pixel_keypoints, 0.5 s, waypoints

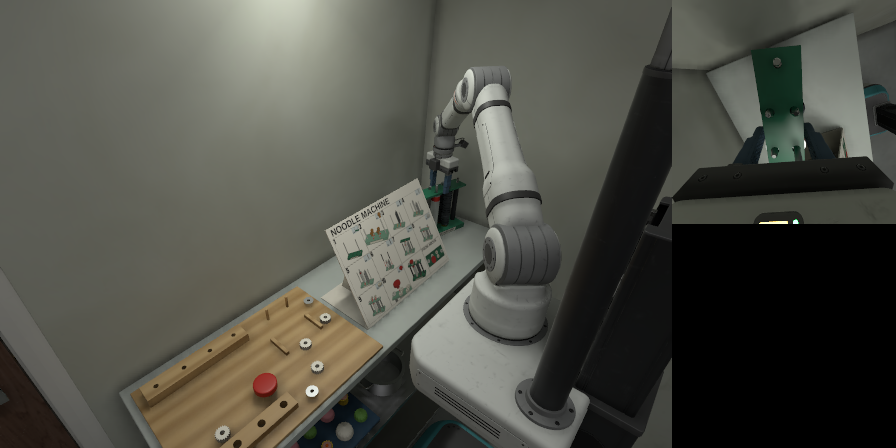R 371 -133 1377, 4 85 53, 50 44 -75, 55. Base. Camera 810, -4 -85 -53

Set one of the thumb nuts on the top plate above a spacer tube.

R605393496593434500611447492
